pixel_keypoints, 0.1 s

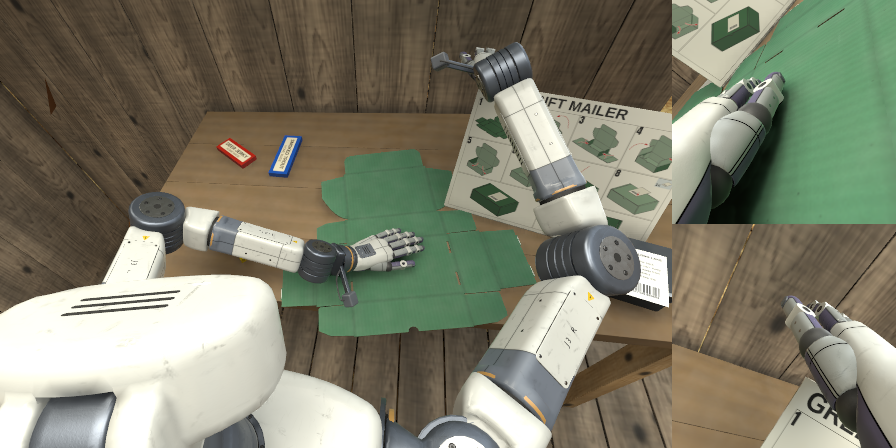R 299 -289 787, 6 28 96, 32 -91 25, 30, tips 56 104 75, 27 143 97, 4 153 102, -17 144 97, -40 123 85. L 128 113 876, 38 43 82, -83 56 10, 30, tips 55 -104 74, 27 -143 97, 4 -154 102, -18 -145 98, -40 -123 85. Base. Camera 1533, -10 -60 -80

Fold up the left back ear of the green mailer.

R631238517610314513617283516t500500500i500500501m500500500r500500501l500500500 L538544518543578513555568518t500500500i500504505m501527521r500502501l500500500 B500500500
